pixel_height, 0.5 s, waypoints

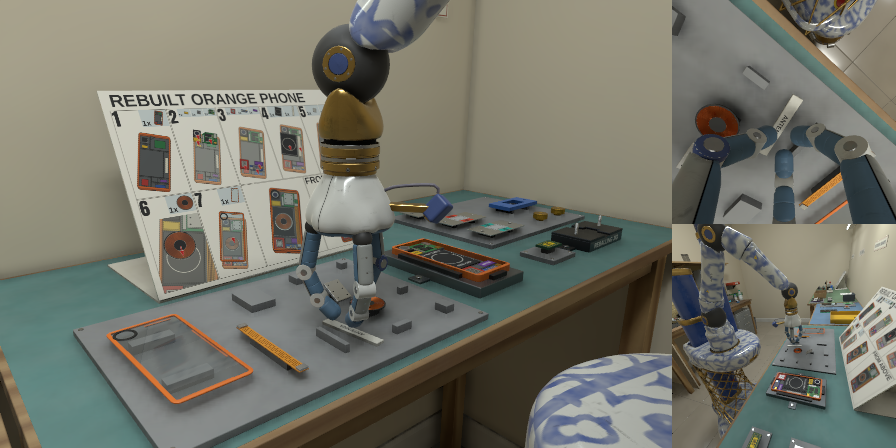R 14 233 519, 0 100 0, -67 0 -74, 16, tips 0 -16 146, 13 8 146, -14 8 146. Camera 265, 0 26 97, 100 0 0

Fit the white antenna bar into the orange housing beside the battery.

R348321016501500501501t500501500i499500500m501500500
